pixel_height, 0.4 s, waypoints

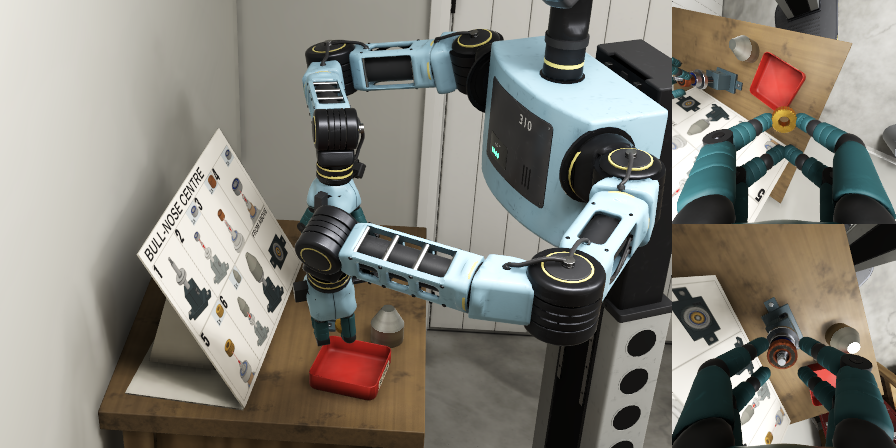R 12 976 1548, 0 100 0, 87 0 -50, 30, tips 19 -23 131, 19 23 131, -19 23 131, -19 -23 131. L 9 938 1275, 3 91 41, 21 39 -90, 19, tips 19 17 130, 19 -17 131, -19 -5 126, -19 6 127. Base. Camera 1108, 1 52 86, 100 -2 0

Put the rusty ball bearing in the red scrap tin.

R332250124500500500501t500500500i500500500m500500500r500500500 L329325171500500500486t499483494i499527487m500512493r500488493 B500500500
